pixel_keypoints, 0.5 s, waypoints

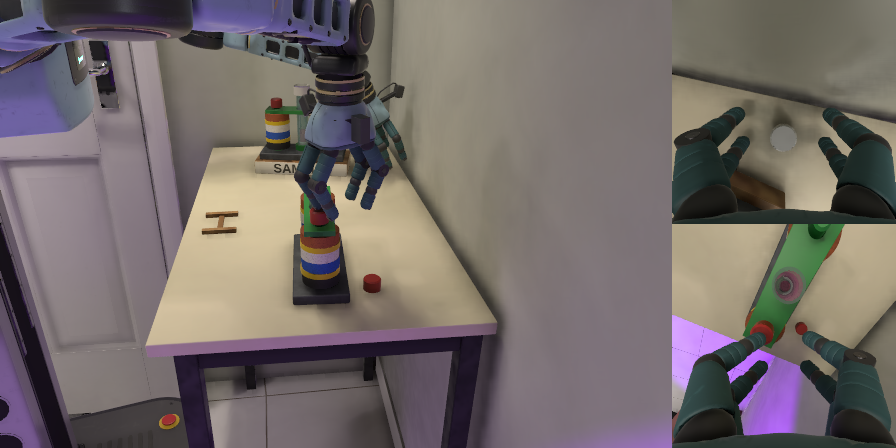R 8 -32 702, 2 89 45, 84 -26 48, 37, tips 18 -26 130, 19 27 131, -19 27 131, -19 -27 131. L 114 -162 1186, 41 76 51, 31 42 -86, 80, tips 19 48 131, 19 -49 131, -19 -48 131, -19 49 131. Base. Camera 424, 0 -90 -44

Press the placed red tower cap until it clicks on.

R502325497487468496525449498t501496504i500500500m500500500r500500500 L531324501559402503543384498t500500500i500500500m500500500r500500500 B500500500
